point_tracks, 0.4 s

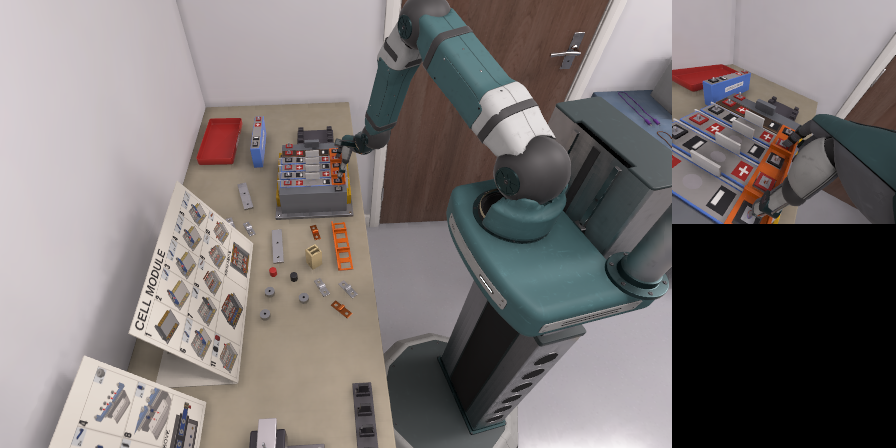R 11 -192 1297, -36 64 68, -5 -74 67, 58, tips 15 -3 125, 15 96 125, 6 43 74. Base. Camera 936, -1 -67 -74
0: (353.5, 132.9, 1.216)
1: (339.3, 170.7, 1.270)
2: (337.9, 155.0, 1.323)
3: (0.015, -0.003, 0.125)
4: (0.015, 0.096, 0.125)
5: (0.006, 0.043, 0.074)
base: (0.000, 0.000, 0.000)

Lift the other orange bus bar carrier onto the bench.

0: (353.8, 134.5, 1.220)
1: (339.7, 172.1, 1.275)
2: (338.2, 156.4, 1.327)
3: (0.015, -0.002, 0.124)
4: (0.015, 0.097, 0.126)
5: (0.006, 0.044, 0.074)
